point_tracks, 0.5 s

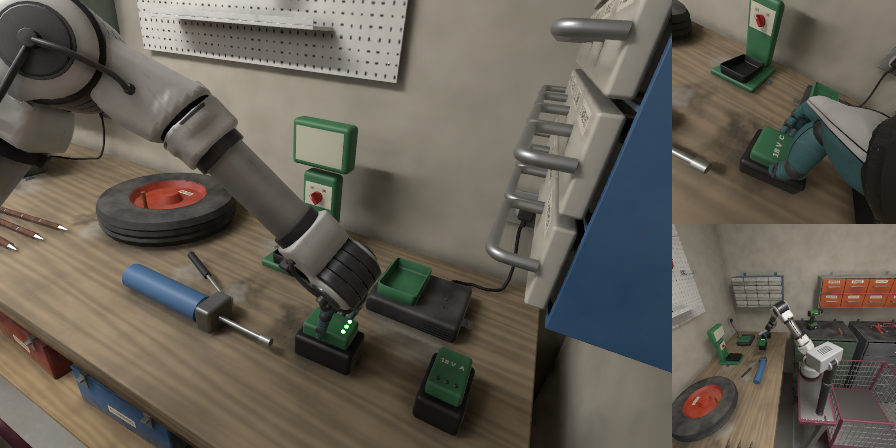R -11 175 676, -28 79 54, 43 -39 81, 52, tips 15 13 124, 21 80 126, 4 81 125, -12 81 122. Camera 549, 7 -88 -47
0: (348.9, 271.5, 0.612)
1: (319.7, 332.0, 0.647)
2: (337.4, 307.9, 0.706)
3: (0.015, 0.013, 0.124)
4: (0.021, 0.080, 0.126)
5: (0.004, 0.081, 0.125)
6: (-0.012, 0.081, 0.122)

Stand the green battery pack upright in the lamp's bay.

0: (341.7, 233.4, 0.590)
1: (313.0, 291.9, 0.640)
2: (333.3, 278.3, 0.679)
3: (0.019, 0.057, 0.110)
4: (0.021, 0.053, 0.119)
5: (0.004, 0.065, 0.122)
6: (-0.012, 0.075, 0.121)
